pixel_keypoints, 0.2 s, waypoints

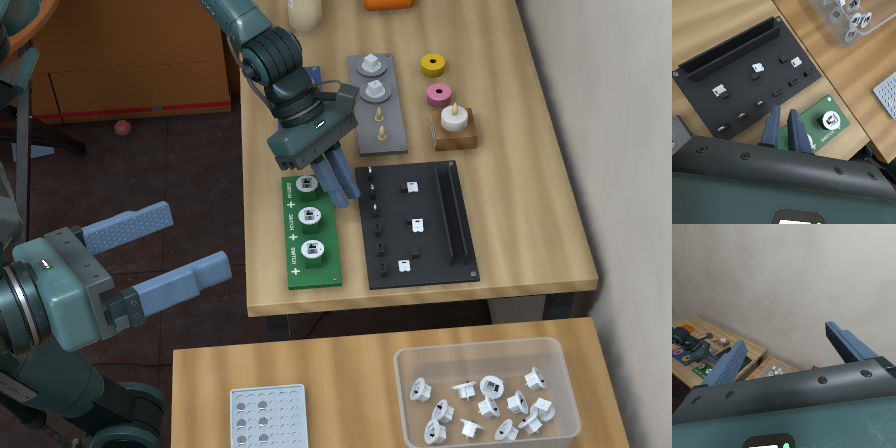R -121 14 884, 86 -35 37, 48 33 -81, 110. L 12 -39 1488, 44 82 35, -67 57 -48, 12. Base. Camera 1946, -3 -67 -75

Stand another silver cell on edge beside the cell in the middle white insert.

R203610500 L504321511515455506537445501 B500500500
